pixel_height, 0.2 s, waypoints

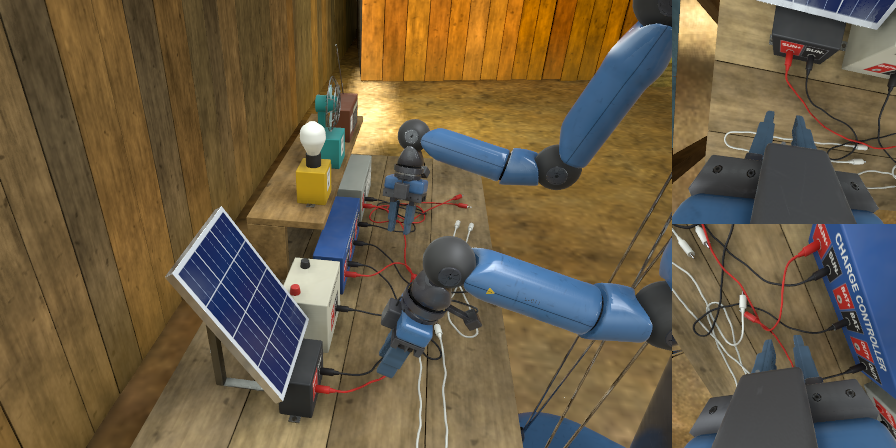R 150 662 1087, -13 95 -27, -91 0 42, 28. L 83 645 631, -35 94 6, 17 0 99, 28. Base. Camera 769, 0 51 86, 100 1 0

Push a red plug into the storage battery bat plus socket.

R408237100499450500500 L387360124500500499500 B499500500
